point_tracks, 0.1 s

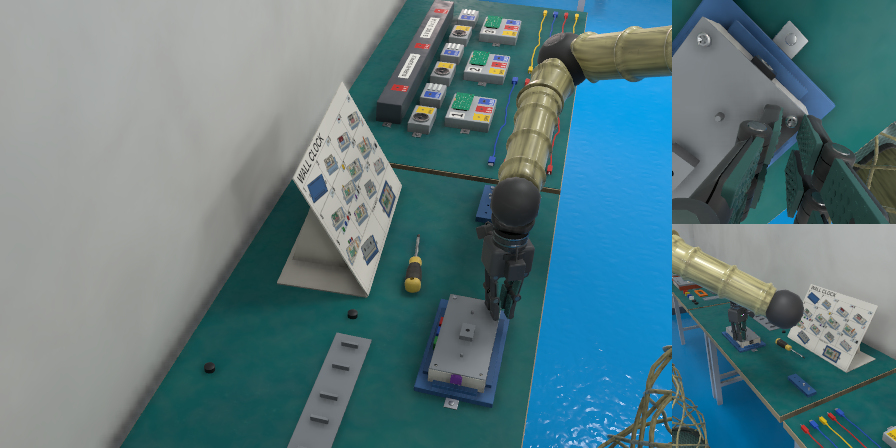R 310 152 1580, -1 83 56, 98 -10 16, 16. Base. Camera 1105, 0 -81 -58
0: (506.7, 252.2, 1.513)
1: (489.9, 304.4, 1.578)
2: (507.8, 302.3, 1.583)
base: (0.000, 0.000, 0.000)

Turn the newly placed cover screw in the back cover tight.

0: (509.4, 250.7, 1.515)
1: (495.9, 305.3, 1.575)
2: (508.8, 297.8, 1.592)
